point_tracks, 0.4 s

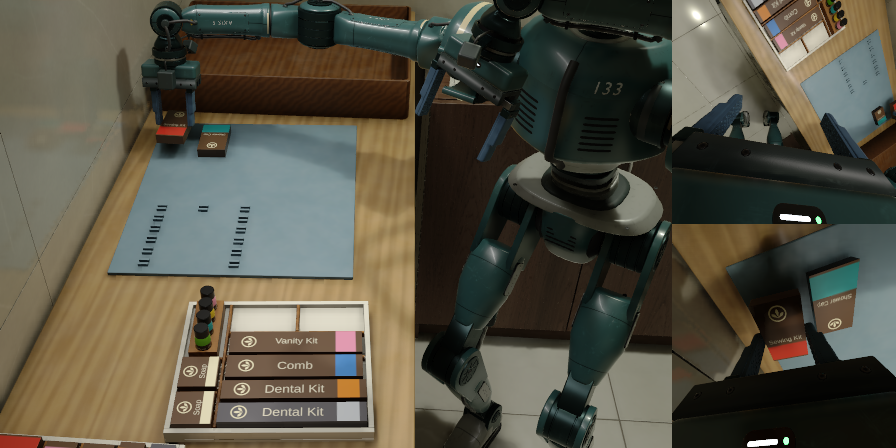R -337 -220 1707, -1 89 46, 99 6 -8, 57. L 166 -133 1144, -31 78 54, -66 -59 47, 110. Base. Camera 956, 0 -78 -62
0: (169.6, 61.7, 1.652)
1: (156.2, 117.1, 1.710)
2: (192.0, 118.8, 1.703)
10: (488.8, 51.6, 1.079)
11: (420.6, 104.2, 1.175)
12: (488.1, 153.5, 1.114)
base: (0.000, 0.000, 0.000)

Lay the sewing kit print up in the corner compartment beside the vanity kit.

0: (180.6, 70.7, 1.596)
1: (168.7, 129.4, 1.649)
2: (205.9, 127.4, 1.654)
10: (488.8, 51.6, 1.079)
11: (420.6, 104.1, 1.174)
12: (488.1, 153.5, 1.113)
